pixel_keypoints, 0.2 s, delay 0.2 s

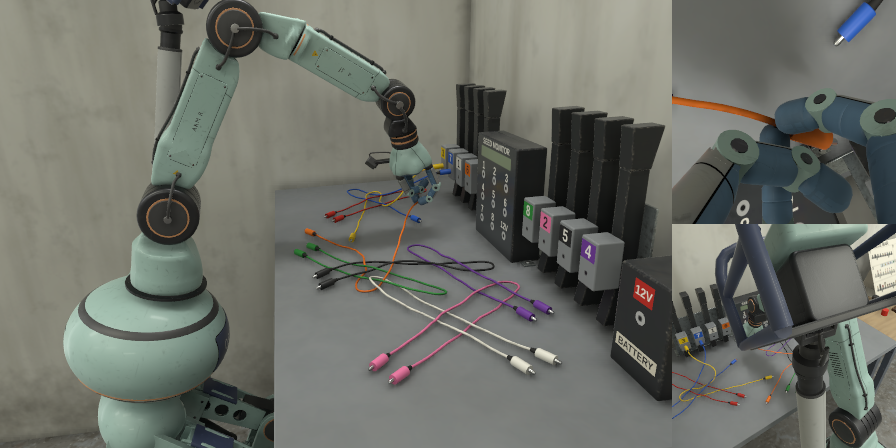R 194 -50 1216, 29 83 48, 73 -51 45, 14, tips 0 28 102, 8 -2 134, -8 -2 134. Base. Camera 447, -6 -94 -33

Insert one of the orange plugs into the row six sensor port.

R574373527579450520593440515t500500500i484498490m519498487 B500500500
